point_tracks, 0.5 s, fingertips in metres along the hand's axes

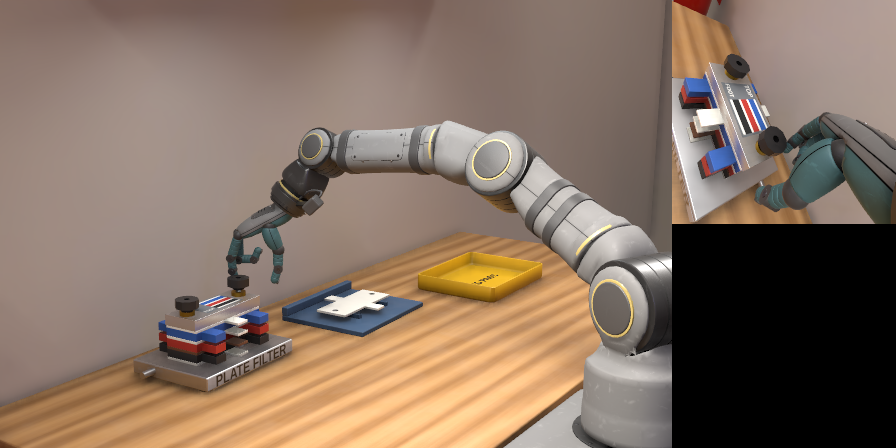R -122 79 1572, 0 98 21, -100 -2 9, 31, tips 12 10 105, 11 71 105, 5 36 62. Base. Camera 1337, 0 -98 -22
0: (253.2, 197.3, 1.547)
1: (271.1, 275.3, 1.570)
2: (238.1, 274.5, 1.574)
3 thumb: (0.012, 0.010, 0.105)
4 index: (0.011, 0.071, 0.105)
5 middle: (0.005, 0.036, 0.062)
base: (0.000, 0.000, 0.000)

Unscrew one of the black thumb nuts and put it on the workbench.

0: (253.9, 201.5, 1.513)
1: (268.4, 281.0, 1.537)
2: (242.3, 280.3, 1.541)
4 index: (0.013, 0.068, 0.106)
